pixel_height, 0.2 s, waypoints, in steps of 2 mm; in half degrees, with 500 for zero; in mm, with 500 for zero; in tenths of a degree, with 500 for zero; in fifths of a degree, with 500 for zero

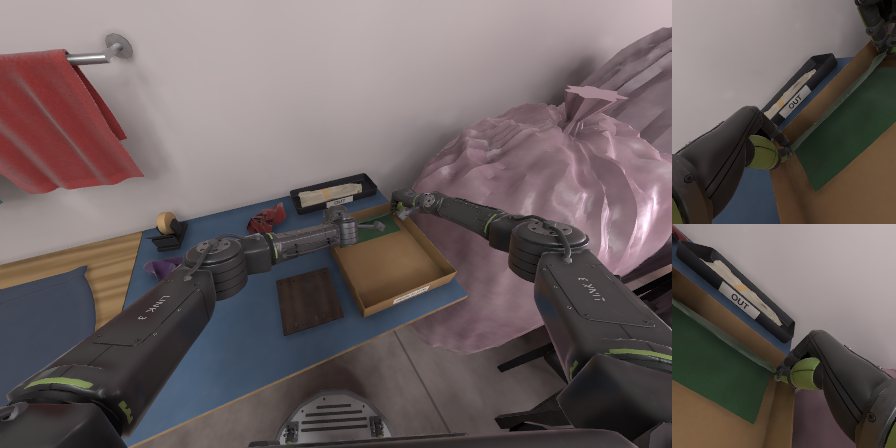R 220 580 628, -9 95 30, -40 -31 86, 0, tips 17 41 126, 16 52 126, 7 45 63, -10 43 56, -22 41 51. L 9 577 538, -9 95 30, 10 31 -95, 0, tips 14 -42 124, 18 -51 125, 6 -45 63, -10 -43 56, -22 -42 51. Base. Head -3 46. Camera 1423, 0 72 69, 100 0 0

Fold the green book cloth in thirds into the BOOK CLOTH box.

R394213416502501501500t501525490i505475489m500500500r500500500l500500500 L339230418502501501501t503479491i502520490m500500500r500500500l500500501 B500500500 E500500
